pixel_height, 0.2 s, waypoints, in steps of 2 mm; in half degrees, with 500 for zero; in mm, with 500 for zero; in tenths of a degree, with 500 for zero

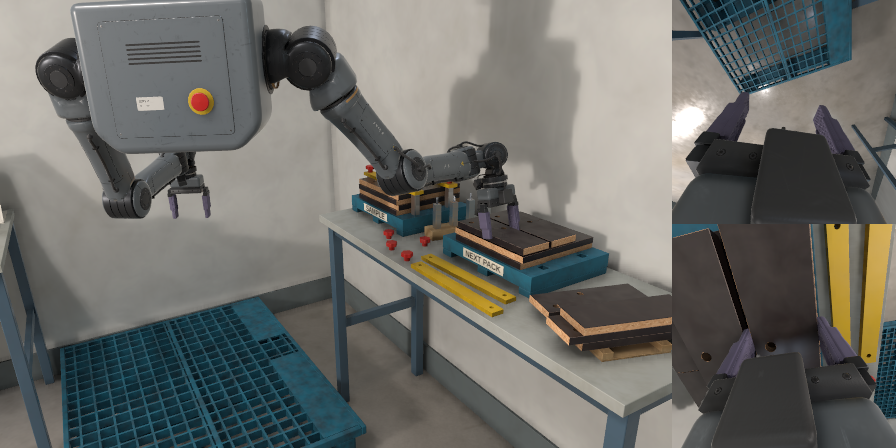R 427 536 1378, 11 97 -23, -89 -1 -45, 88. L -487 524 1624, 0 100 0, 100 0 -6, 94. Base. Camera 1501, -2 34 94, 100 5 0

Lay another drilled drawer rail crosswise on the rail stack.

R516226483500500499490 L191212489 B500500500
